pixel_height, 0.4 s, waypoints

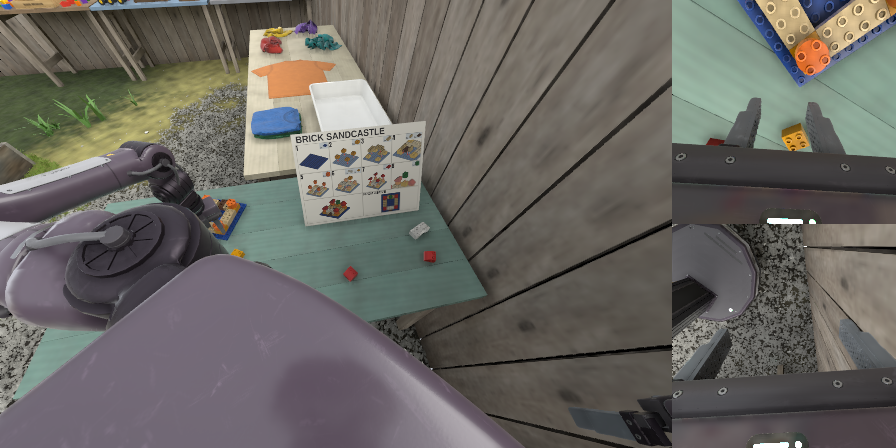R 373 373 -36, 0 100 0, 100 0 10, 110. L -381 588 367, 0 100 0, 79 0 61, 45. Base. Head 39 55. Camera 658, 0 82 57, 100 0 0

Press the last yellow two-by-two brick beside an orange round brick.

R626411286500500500500 L231248050500444500500 B500500500 E499500
